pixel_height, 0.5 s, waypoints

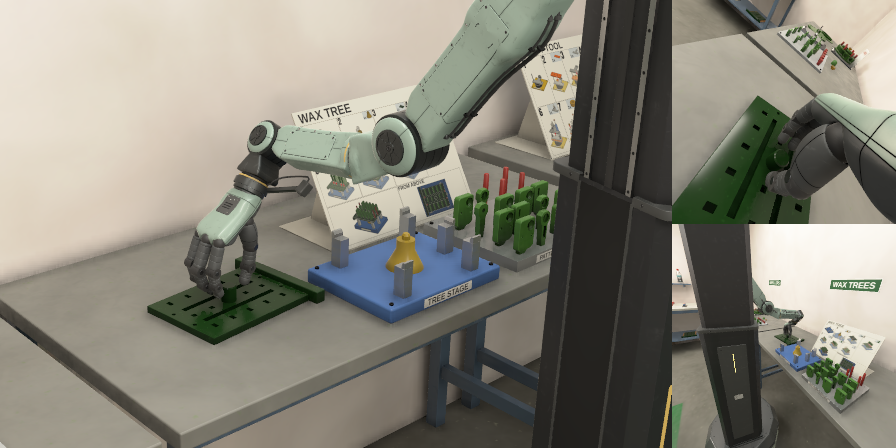R -176 836 1754, 0 100 0, -69 0 -73, 48, tips 20 22 149, 27 90 150, 5 90 150, -16 90 146. Base. Camera 863, 1 38 93, 100 -2 0

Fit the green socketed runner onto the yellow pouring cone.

R229288013500500500501t500500500i500500500 B500500500
